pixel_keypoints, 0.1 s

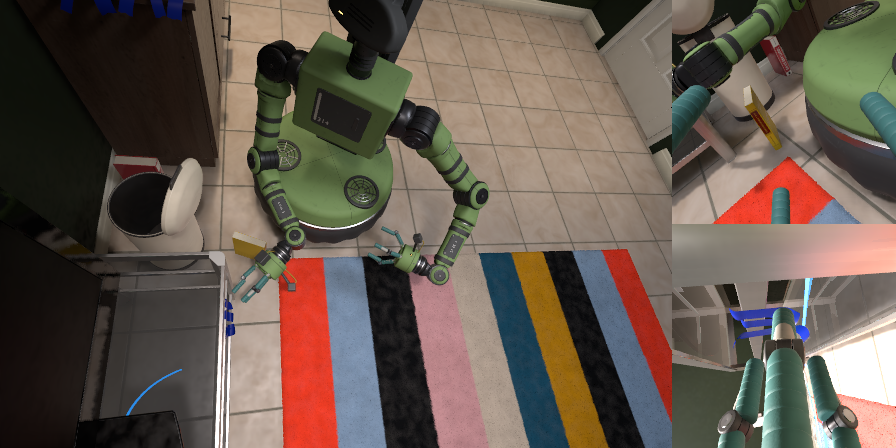R -272 208 994, -65 72 -27, -48 -11 87, 40. L 128 59 1125, -89 -46 7, 45 -81 39, 102. Camera 1318, 21 -39 -90

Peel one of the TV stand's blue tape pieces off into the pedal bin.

R434559501408609501403600502 L570550500
